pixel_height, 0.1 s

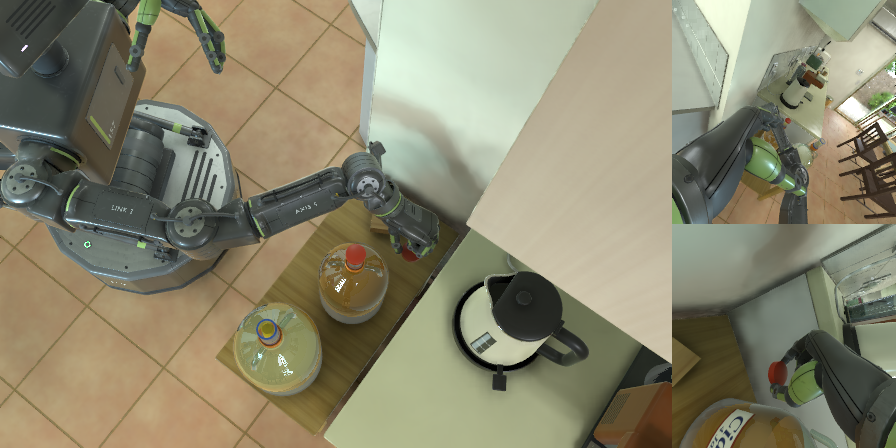R 145 1238 346, -3 91 -41, 99 -2 -10, 21, tips 15 21 124, 14 70 125, 7 45 63, -10 42 56, -22 42 51. L -232 857 517, 1 43 -90, -99 -10 -5, 96, tips 15 12 123, 21 -106 124, 4 -106 125, -13 -107 122, -28 -104 102. Base. Camera 1399, 0 95 31, 100 0 0

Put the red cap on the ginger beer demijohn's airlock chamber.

R413250212499494499485t501518496i503483495m500500500r499502499l501499501 L174063542500500500500
